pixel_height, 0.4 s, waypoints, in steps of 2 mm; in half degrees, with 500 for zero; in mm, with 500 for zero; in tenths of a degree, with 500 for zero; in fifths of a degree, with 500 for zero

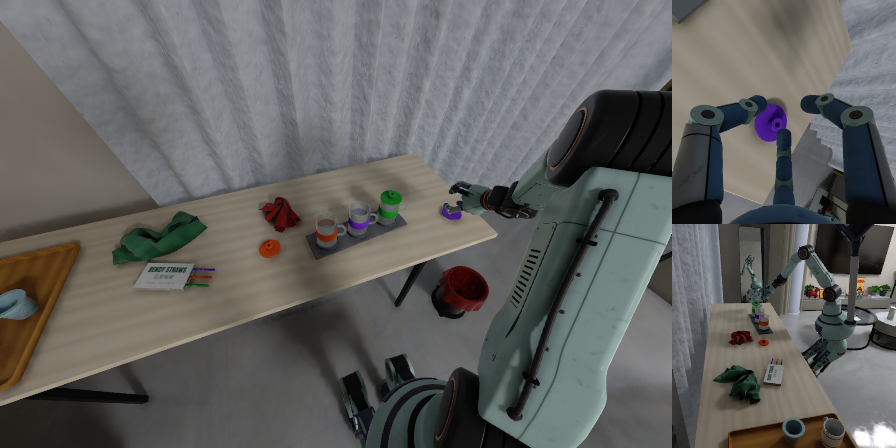R 416 554 576, -17 69 71, 77 -36 53, 41, tips 0 -29 146, 25 14 147, -24 14 147. Base. Head -18 50. Camera 1451, 0 77 64, 100 0 0

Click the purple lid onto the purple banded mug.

R465205435500510499499t500500500i501500500m500500500 E500500
